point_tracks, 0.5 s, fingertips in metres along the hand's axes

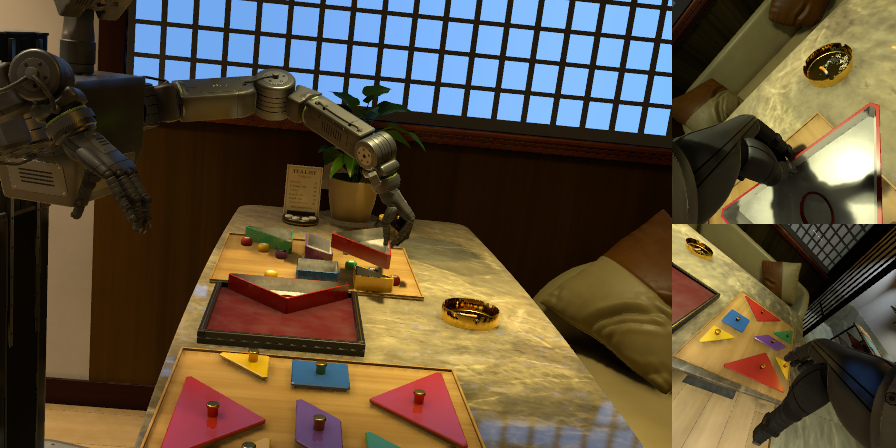R -302 -9 1096, -10 97 23, 97 15 -20, 81, tips 13 -10 103, 18 89 104, 3 90 105, -11 90 102, -24 88 86. L 117 40 1768, -33 92 21, -94 -31 -11, 0, tips 12 -33 104, 20 -42 105, 5 -43 105, -8 -34 48, -18 -35 43. Base. Camera 539, 10 -97 -23
0: (112.9, 127.6, 1.068)
1: (75.7, 211.1, 1.107)
2: (144.2, 222.2, 1.086)
3 thumb: (0.013, -0.010, 0.103)
4 index: (0.018, 0.089, 0.104)
5 middle: (0.003, 0.090, 0.105)
6 ring: (-0.011, 0.090, 0.102)
7 little: (-0.024, 0.088, 0.086)
10: (408.7, 189.9, 1.742)
11: (384.9, 239.9, 1.767)
12: (393.6, 242.8, 1.769)
13 thumb: (0.012, -0.033, 0.104)
14 index: (0.020, -0.042, 0.105)
15 middle: (0.005, -0.043, 0.105)
16 ring: (-0.008, -0.034, 0.048)
17 little: (-0.018, -0.035, 0.043)
base: (0.000, 0.000, 0.000)

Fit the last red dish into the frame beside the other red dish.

0: (112.7, 127.7, 1.068)
1: (75.5, 211.1, 1.106)
2: (144.0, 222.2, 1.086)
10: (395.0, 201.2, 1.605)
11: (369.1, 255.2, 1.630)
12: (378.5, 258.3, 1.632)
13 thumb: (0.020, -0.071, 0.077)
14 index: (0.014, -0.022, 0.094)
15 middle: (0.003, -0.024, 0.091)
17 little: (-0.017, -0.034, 0.043)
